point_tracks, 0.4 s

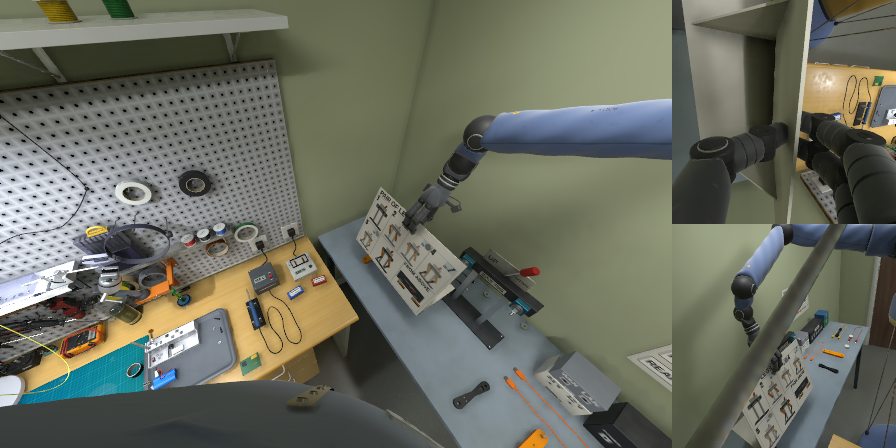R 279 10 806, -37 75 55, -79 6 -61, 0, tips 0 -5 174, 15 13 177, -15 13 177. Base. Camera 958, -1 -68 -73
0: (432.9, 199.0, 0.739)
1: (414.1, 225.6, 0.812)
2: (410.9, 226.0, 0.800)
3: (0.000, -0.005, 0.174)
4: (0.015, 0.013, 0.177)
5: (-0.015, 0.013, 0.177)
base: (0.000, 0.000, 0.000)

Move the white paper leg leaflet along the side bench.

0: (427.9, 185.5, 0.810)
1: (412.1, 210.3, 0.890)
2: (408.9, 210.8, 0.878)
3: (0.000, 0.017, 0.161)
4: (0.015, -0.010, 0.165)
5: (-0.015, -0.010, 0.165)
